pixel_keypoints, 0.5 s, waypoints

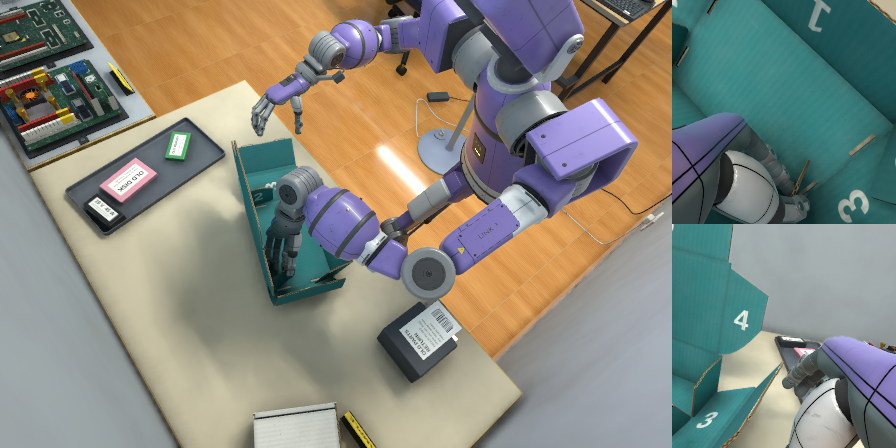R -142 -236 1093, -19 82 55, -87 12 -48, 89, tips 15 -5 124, 21 98 125, 4 98 125, -13 99 122. L -114 104 970, -10 98 14, 36 17 -92, 27, tips 25 -40 124, 19 -61 126, 9 -103 127, -12 -107 122. Base. Camera 960, 10 -49 -87

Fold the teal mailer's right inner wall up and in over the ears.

R451293512466363509422362513t501500500i500501500m500500500r500500500 L452498512451579513448575500t494461478i500534483m503487498r500500500
